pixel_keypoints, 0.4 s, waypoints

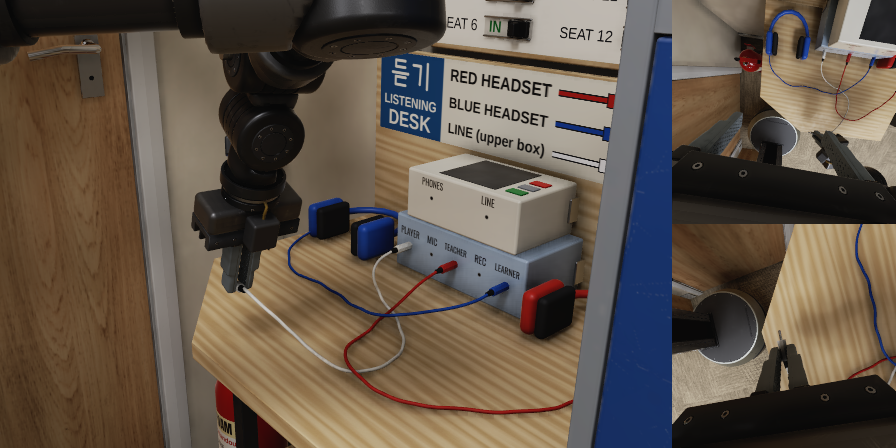R -117 65 834, -20 79 58, 83 -18 52, 11. L -89 -270 943, 0 93 36, 55 30 -78, 110. Camera 1166, 0 -93 -36

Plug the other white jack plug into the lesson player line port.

R456378491449512501466511483 L429099500
